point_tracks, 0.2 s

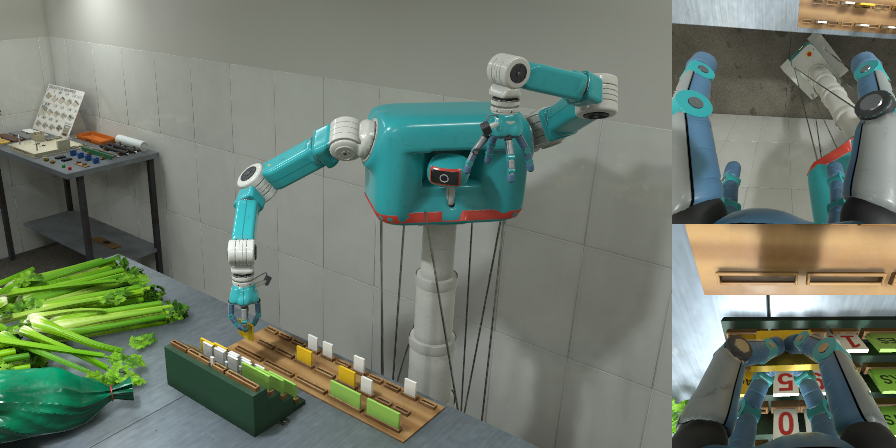R -245 276 1907, 0 95 32, 9 32 -94, 5, tips 0 -8 122, 9 0 123, 0 10 122, -10 0 122. L 362 -124 1564, -1 93 36, -99 4 -13, 126, tips 0 73 123, 73 0 123, 0 -73 123, -73 0 123. Base. Camera 1063, 1 -93 -36
0: (242.7, 284.3, 1.869)
1: (244.8, 323.1, 1.919)
2: (244.5, 327.2, 1.896)
3: (0.000, -0.008, 0.122)
4: (0.009, 0.000, 0.123)
5: (0.000, 0.010, 0.122)
6: (-0.010, 0.000, 0.122)
10: (503.1, 113.7, 1.521)
11: (466.3, 168.2, 1.554)
12: (529.4, 166.1, 1.573)
13: (0.000, 0.073, 0.123)
14: (0.073, 0.000, 0.123)
15: (0.000, -0.073, 0.123)
16: (-0.073, 0.000, 0.123)
base: (0.000, 0.000, 0.000)

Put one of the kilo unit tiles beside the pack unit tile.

0: (225.6, 280.7, 1.844)
1: (228.0, 320.7, 1.890)
2: (227.6, 324.0, 1.871)
3: (0.000, 0.019, 0.099)
4: (-0.031, 0.000, 0.081)
5: (0.000, -0.029, 0.083)
6: (0.028, 0.000, 0.084)
10: (503.2, 113.7, 1.521)
11: (466.3, 168.2, 1.554)
12: (529.5, 166.1, 1.573)
